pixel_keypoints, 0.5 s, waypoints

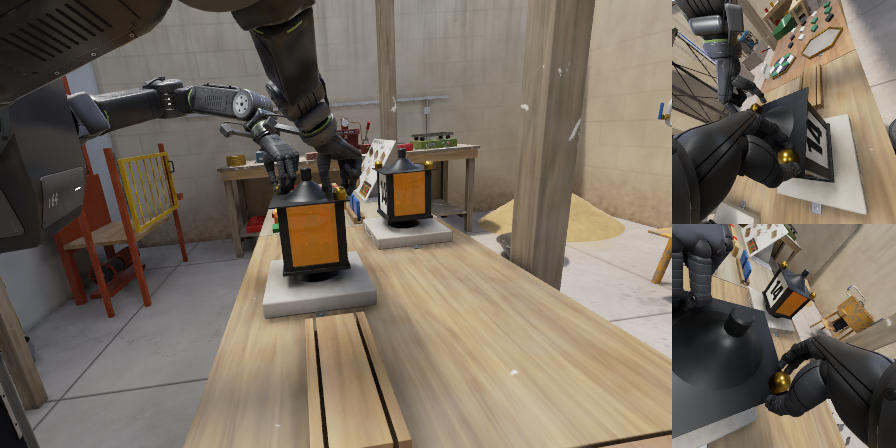R 4 -61 633, 8 96 28, 64 -26 72, 36, tips 12 15 104, 20 64 105, 5 64 105, -8 34 55, -18 33 50. L -123 -79 733, 7 96 28, -66 -17 73, 16, tips 14 -25 104, 19 -53 105, 4 -53 104, -9 -36 47, -18 -35 43. Base. Camera 339, -8 -96 -28

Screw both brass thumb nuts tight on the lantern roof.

R496354501491456498511447504t500500500i500500500m500500500r500500500l500500499 L438361502444444496445446505t498474489i498512496m501510496r500500500l500500500
